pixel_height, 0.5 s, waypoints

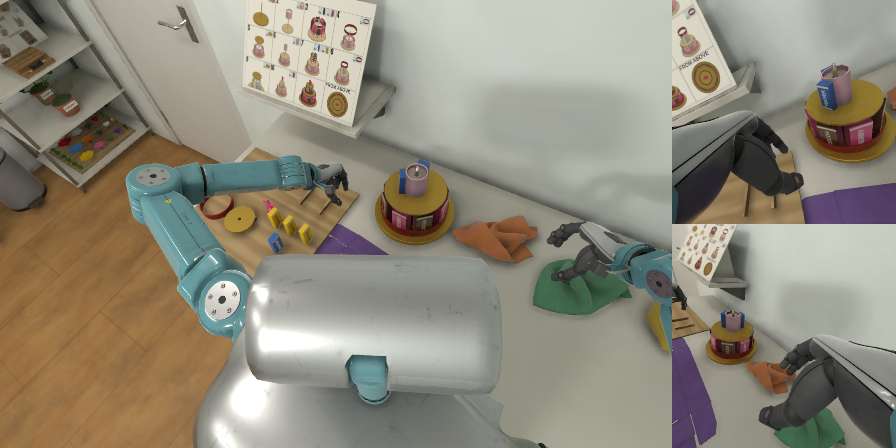R 346 697 356, -41 90 11, 25 0 97, 63, tips 15 8 124, 21 85 125, 4 86 125. L -82 819 647, 25 96 -9, -35 0 -94, 22, tips 15 -21 125, 15 -73 125, 6 -44 74. Base. Camera 990, -10 83 56, 99 12 0

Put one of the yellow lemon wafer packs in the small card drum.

R556257292500500500501t500500500i500500500m500500500 L299217128505526509499t500500500i500501500m500501500 B500500500
